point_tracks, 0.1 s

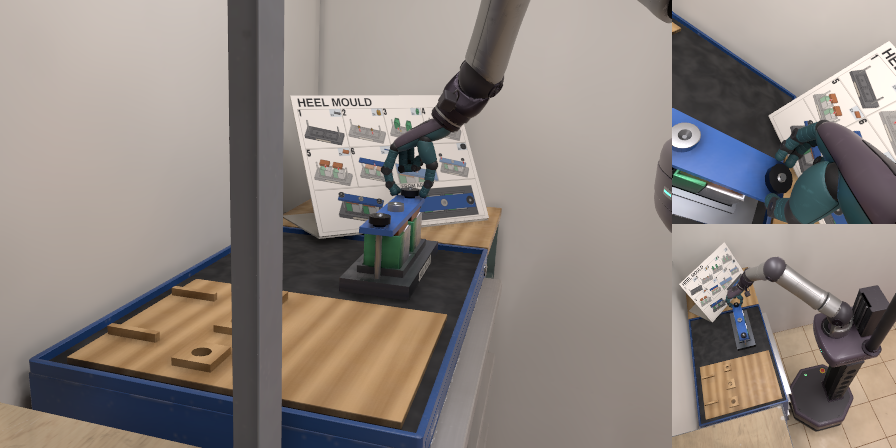R 135 -64 1204, -3 97 24, -90 -13 41, 39, tips 15 20 124, 24 73 125, 6 73 125, -10 41 65, -21 39 59. Base. Camera 357, 3 -97 -25
0: (411.8, 122.9, 1.175)
1: (423.4, 190.1, 1.192)
2: (393.3, 186.8, 1.216)
3: (0.015, 0.020, 0.124)
4: (0.024, 0.073, 0.125)
5: (0.006, 0.073, 0.125)
6: (-0.010, 0.041, 0.065)
7: (-0.021, 0.039, 0.059)
base: (0.000, 0.000, 0.000)

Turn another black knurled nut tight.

0: (412.5, 122.9, 1.174)
1: (424.1, 190.2, 1.191)
2: (394.0, 186.9, 1.215)
3: (0.015, 0.019, 0.124)
6: (-0.010, 0.040, 0.066)
7: (-0.021, 0.039, 0.060)
